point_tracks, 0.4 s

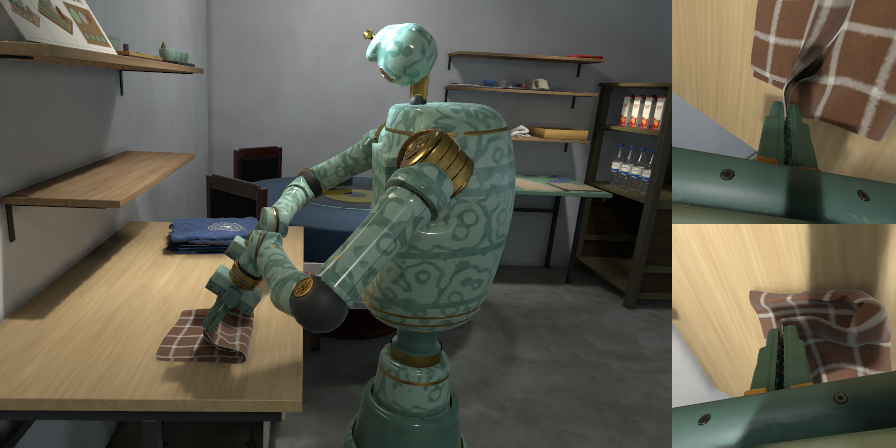R -280 158 1318, -60 78 18, 80 58 17, 4. L -274 215 1111, -60 77 19, 80 57 19, 3. Base. Camera 1397, 5 -96 -26
0: (253.1, 248.5, 1.297)
1: (222.6, 281.8, 1.316)
2: (230.2, 286.8, 1.320)
10: (240.1, 280.3, 1.088)
11: (213.2, 324.8, 1.113)
12: (204.3, 319.1, 1.108)
base: (0.000, 0.000, 0.000)

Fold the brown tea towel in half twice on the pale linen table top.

0: (253.0, 248.5, 1.297)
1: (222.7, 281.9, 1.316)
2: (230.1, 286.8, 1.320)
10: (240.1, 280.4, 1.088)
11: (213.1, 324.7, 1.113)
12: (204.4, 319.2, 1.109)
base: (0.016, 0.001, 0.002)
